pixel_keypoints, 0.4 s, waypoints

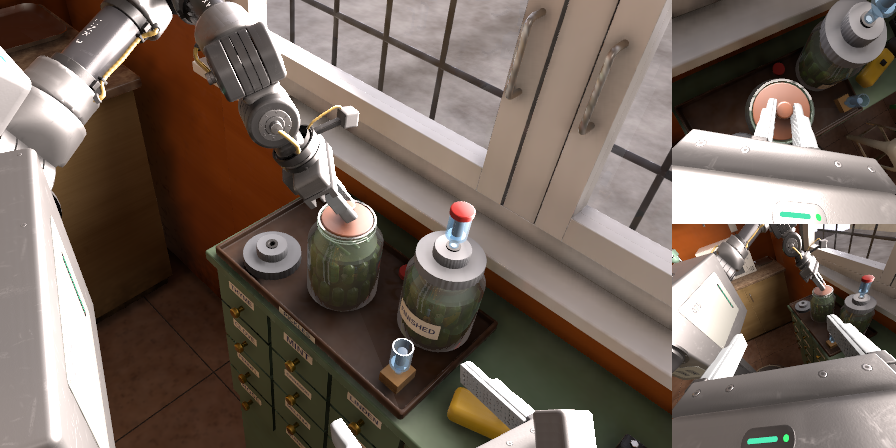R 60 145 463, -44 -36 82, 89 -28 36, 110. L 17 -25 916, 52 59 62, 9 69 -72, 21. Camera 803, 5 -73 -69

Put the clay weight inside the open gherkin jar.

R679902500 L467424524509506526508486518
